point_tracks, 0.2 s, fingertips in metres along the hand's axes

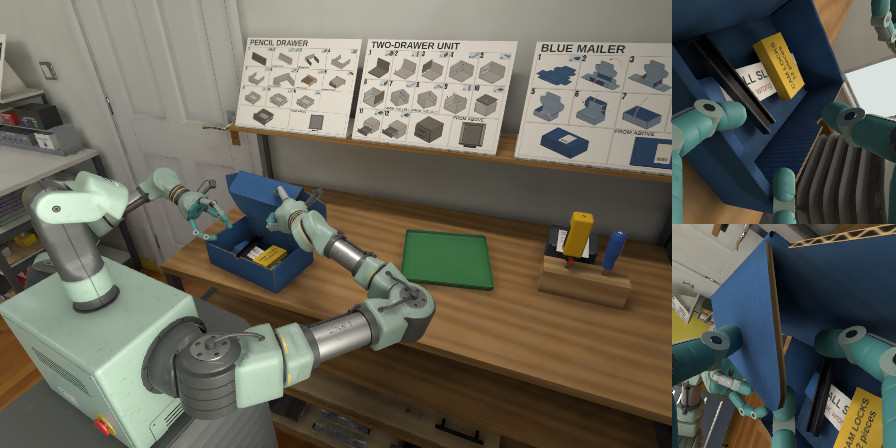R -154 -45 1103, -42 -26 87, 20 91 37, 52, tips 0 -40 146, 29 16 145, -25 15 144. L -344 8 1189, 81 58 -13, 36 -65 -67, 62, tips 0 39 146, 34 -19 146, -33 -19 147. Base. Camera 738, -4 -84 -53
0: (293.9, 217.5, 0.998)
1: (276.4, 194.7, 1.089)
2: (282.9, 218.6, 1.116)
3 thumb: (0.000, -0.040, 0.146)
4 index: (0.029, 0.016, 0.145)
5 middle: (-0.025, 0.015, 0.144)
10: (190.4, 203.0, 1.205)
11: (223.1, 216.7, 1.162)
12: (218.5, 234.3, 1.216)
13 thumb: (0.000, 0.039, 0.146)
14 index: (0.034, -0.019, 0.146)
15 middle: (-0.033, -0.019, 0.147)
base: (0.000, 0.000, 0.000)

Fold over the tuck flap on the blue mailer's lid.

0: (292.0, 212.7, 0.984)
1: (274.5, 189.9, 1.076)
2: (281.0, 216.3, 1.102)
3 thumb: (0.000, -0.039, 0.147)
4 index: (0.034, 0.019, 0.146)
5 middle: (-0.034, 0.019, 0.146)
10: (191.2, 205.6, 1.210)
11: (224.2, 217.8, 1.163)
12: (218.9, 238.0, 1.225)
14 index: (0.035, -0.031, 0.147)
15 middle: (-0.037, -0.032, 0.147)
